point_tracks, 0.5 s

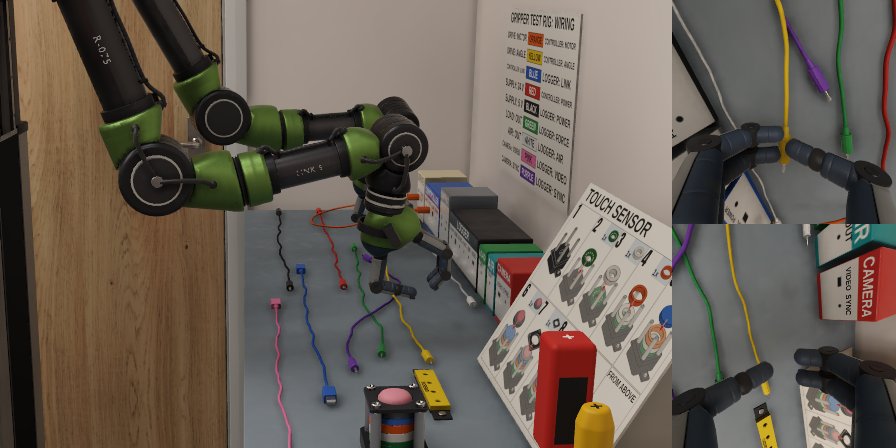R 134 102 1478, 48 82 30, 87 -48 -8, 20, tips 0 -19 130, 12 18 131, -12 18 131. L 104 18 1977, 24 93 28, -93 14 33, 2, tips 0 10 126, 12 -9 130, -12 -10 130. Base. Camera 527, 1 -97 -23
0: (387.0, 225.1, 1.442)
1: (412.2, 296.9, 1.479)
2: (435.6, 284.4, 1.476)
3: (0.000, -0.019, 0.130)
4: (0.012, 0.018, 0.131)
5: (-0.012, 0.018, 0.131)
10: (373.1, 176.0, 1.944)
11: (381.6, 232.9, 1.981)
12: (391.9, 231.4, 1.973)
13: (0.000, 0.010, 0.126)
14: (0.012, -0.009, 0.130)
15: (-0.012, -0.010, 0.130)
base: (0.000, 0.000, 0.000)

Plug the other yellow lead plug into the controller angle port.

0: (387.0, 224.9, 1.442)
1: (412.5, 296.6, 1.480)
2: (435.6, 284.2, 1.476)
3: (0.000, -0.019, 0.129)
10: (374.5, 168.9, 2.011)
11: (381.3, 223.9, 2.050)
12: (390.6, 221.8, 2.050)
13: (0.000, 0.001, 0.120)
14: (0.012, -0.001, 0.126)
15: (-0.012, 0.000, 0.125)
